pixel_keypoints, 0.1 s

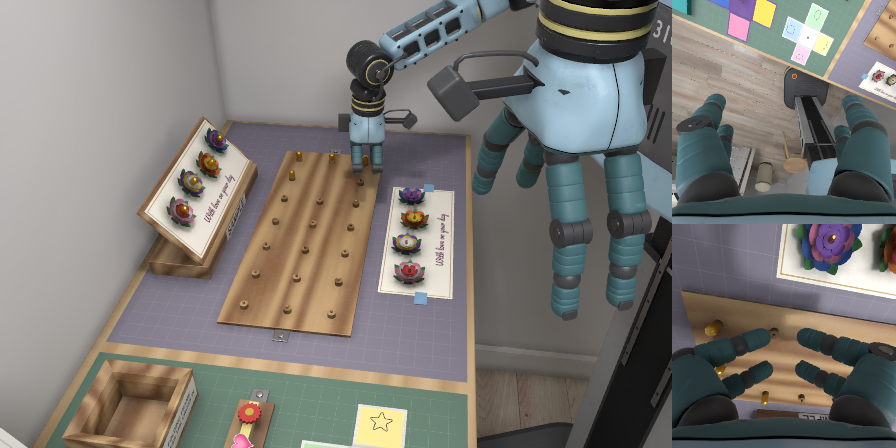R 56 -102 1216, -1 79 61, 2 61 -79, 21, tips 19 -19 109, 19 19 109, -19 19 109, -19 -19 109. L 145 3 434, 2 78 62, -20 -60 77, 112, tips 19 66 131, 19 -66 131, -19 -66 131, -19 66 131. Base. Camera 715, -2 -78 -62

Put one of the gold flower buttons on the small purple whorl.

R522319545520389544522407541t500499500i500500500m500500500r500500500 L742263501665428501753602500 B500500500
